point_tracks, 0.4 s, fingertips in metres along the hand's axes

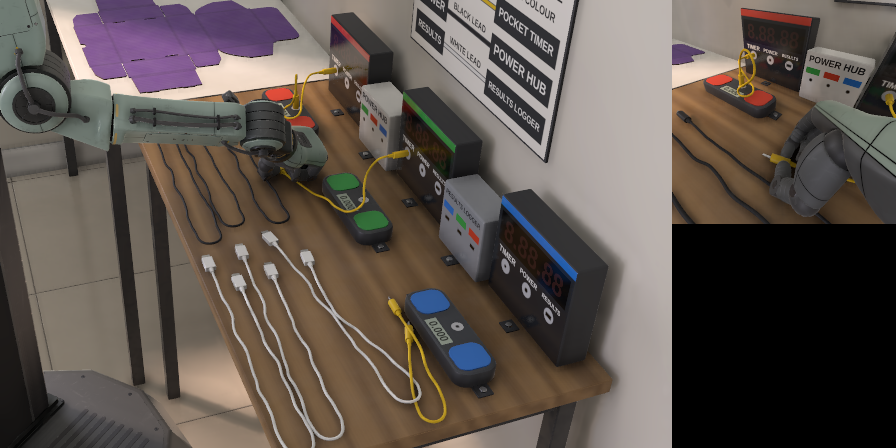R -101 -93 1742, -32 49 81, 80 -31 51, 0, tips 23 41 128, 25 66 130, 8 52 87, -13 48 77. Base. Camera 1702, 4 -82 -57
0: (299.1, 134.9, 1.645)
1: (275.3, 173.7, 1.737)
2: (284.4, 170.5, 1.747)
3 thumb: (0.023, 0.041, 0.128)
4 index: (0.025, 0.066, 0.130)
5 middle: (0.008, 0.052, 0.087)
6 ring: (-0.013, 0.048, 0.077)
base: (0.000, 0.000, 0.000)

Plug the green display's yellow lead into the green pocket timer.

0: (298.8, 127.7, 1.637)
1: (274.6, 167.1, 1.729)
2: (283.9, 163.9, 1.740)
3 thumb: (0.024, 0.049, 0.126)
4 index: (0.026, 0.060, 0.127)
5 middle: (0.008, 0.052, 0.082)
6 ring: (-0.013, 0.048, 0.072)
